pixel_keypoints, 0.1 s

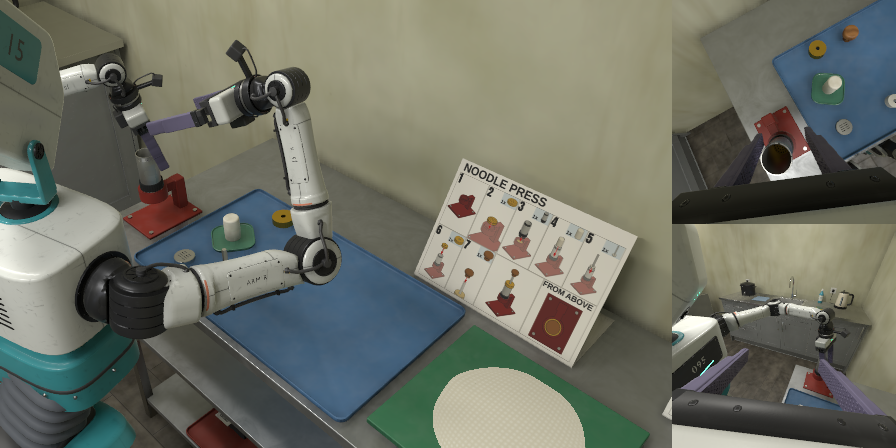R -296 -205 1266, -83 9 54, 45 -46 76, 128. L -447 -170 1694, 24 69 68, 43 56 -71, 75. Base. Camera 1880, 0 -80 -60

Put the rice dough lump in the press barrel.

R390319500 L313363498345425502336400497 B500500500
